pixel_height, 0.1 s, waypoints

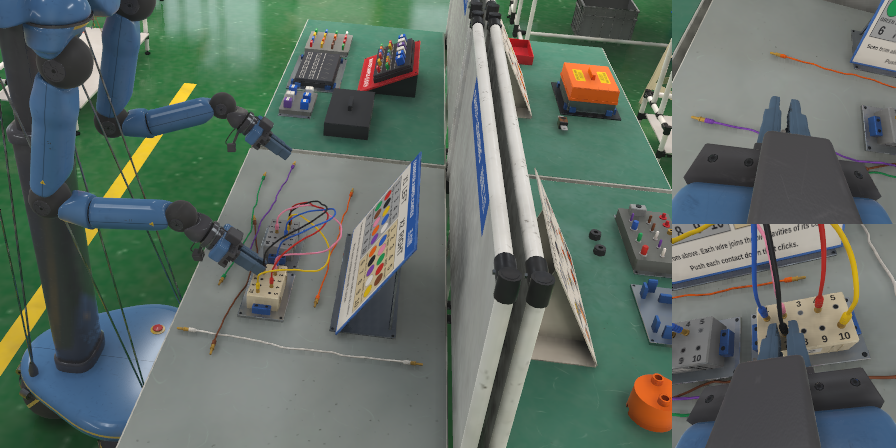R -120 1120 1449, 83 55 -9, -12 1 -99, 12. L -84 1061 1917, 81 58 -9, -11 0 -99, 12. Base. Camera 1189, 3 56 83, 100 -6 0

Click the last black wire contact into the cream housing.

R259266067500500501502 L285151128500500500500 B500500500
